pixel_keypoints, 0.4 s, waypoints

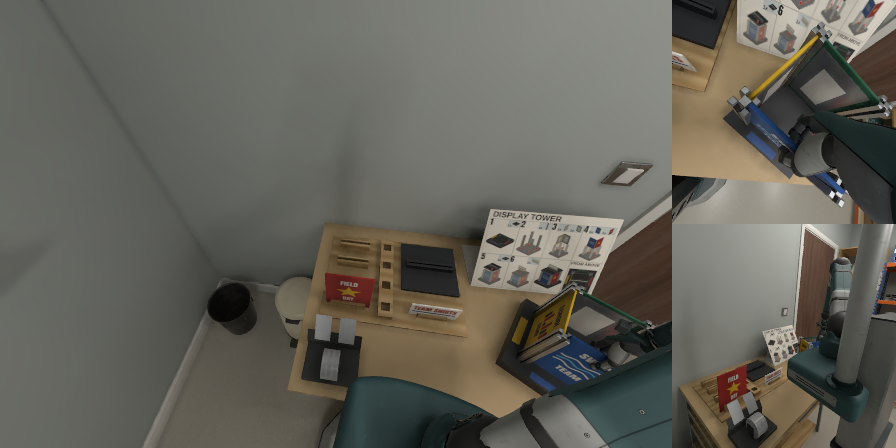R 618 352 648, -38 87 30, 50 -9 86, 0, tips 20 62 113, 23 71 91, 5 74 97. Base. Head 18 50. Camera 937, 0 -64 -77

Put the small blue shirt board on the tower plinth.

R787667524753726523750719522t503510493i500499500m500498501 B500500500
